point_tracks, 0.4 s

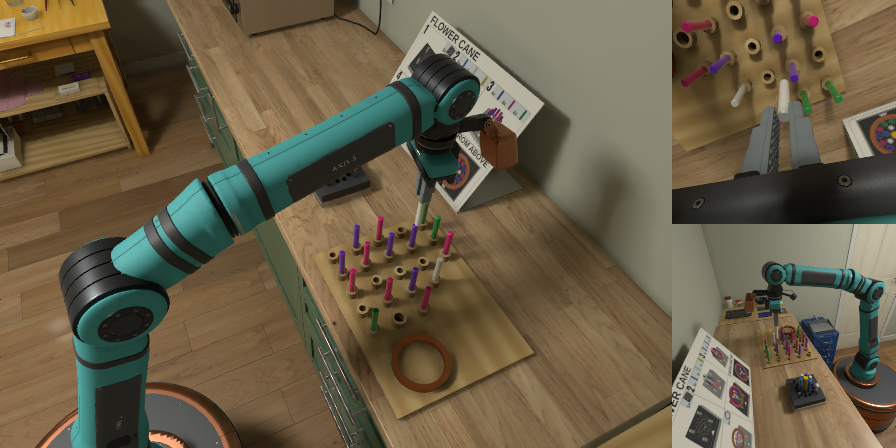R 162 -58 902, 0 64 77, -24 -74 62, 11. Camera 861, 0 -64 -77
0: (432.2, 142.0, 0.809)
1: (425.4, 197.8, 0.892)
2: (419.6, 186.0, 0.911)

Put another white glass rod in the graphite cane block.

0: (390.3, 104.1, 0.869)
1: (386.6, 157.9, 0.955)
2: (383.5, 151.2, 0.967)
